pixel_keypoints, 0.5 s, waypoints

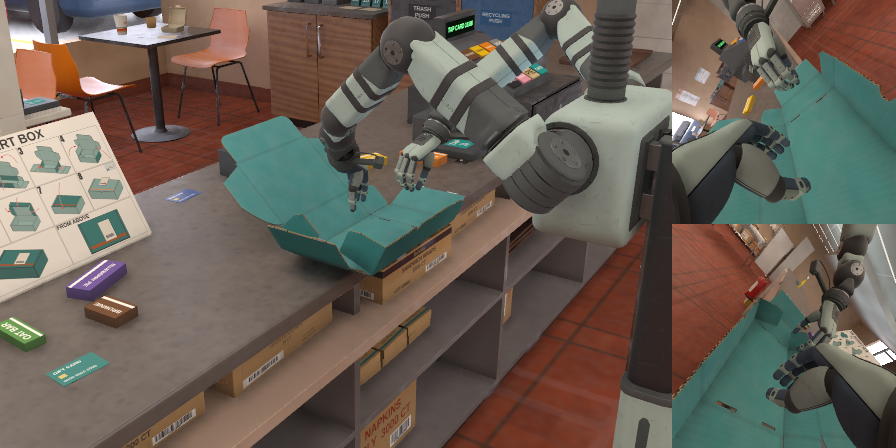R 176 -85 1748, -12 95 28, -76 9 -64, 12, tips 12 29 104, 18 53 105, 3 54 105, -11 53 102. L 45 -48 1660, 1 92 39, -30 38 -88, 47, tips 12 -10 104, 18 -69 105, 3 -69 105, -10 -69 102. Base. Camera 1654, -2 -92 -39

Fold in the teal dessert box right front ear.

R642361524630439511624437514t500508500i500490500m500491500r500490500 L525437538521524536529505538t500502500i500499500m500498500r500498500 B500500500
